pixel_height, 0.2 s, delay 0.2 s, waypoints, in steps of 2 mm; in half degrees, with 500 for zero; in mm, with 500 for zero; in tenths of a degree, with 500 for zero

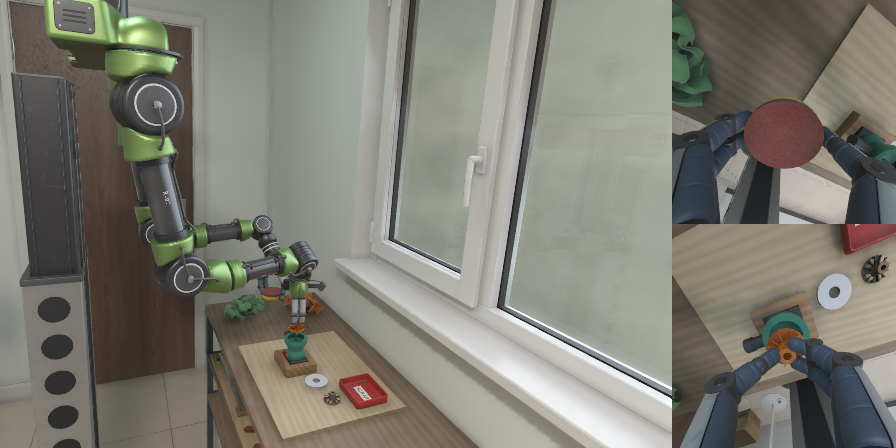R -86 589 1245, 0 100 0, 17 0 -98, 8, tips 0 -12 145, 12 12 146, -12 14 146. L -189 584 1442, 0 100 0, 77 0 -64, 67, tips 0 43 145, 12 -41 147, -12 -41 146. Base. Camera 1526, 1 22 98, 100 -6 0

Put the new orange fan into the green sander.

R296324461500500500492t500510496i500493497m500493498 L272292471500501500486t500481497i500513498m500514498 B500500500
